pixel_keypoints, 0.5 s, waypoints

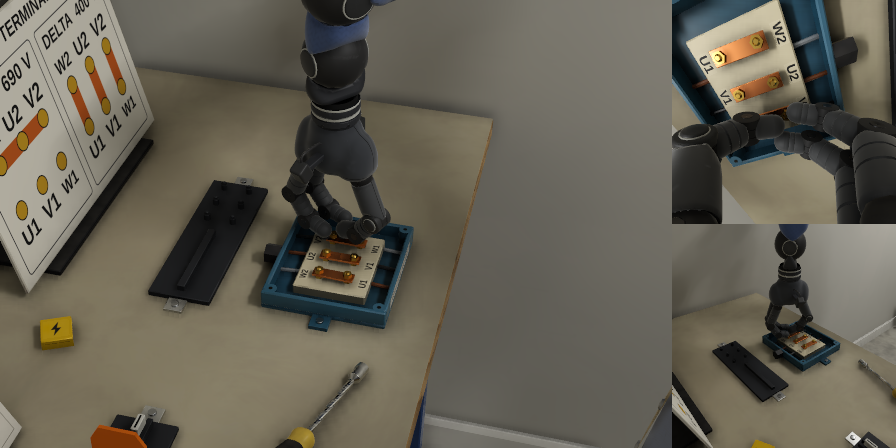R 3 10 1452, 2 78 63, -79 -38 49, 0, tips 0 -11 159, 15 12 161, -15 1 156. Base. Camera 1718, 2 -80 -60

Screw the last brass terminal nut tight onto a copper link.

R499396500506513499494504500t500508496i500491495m500498499 B500500500
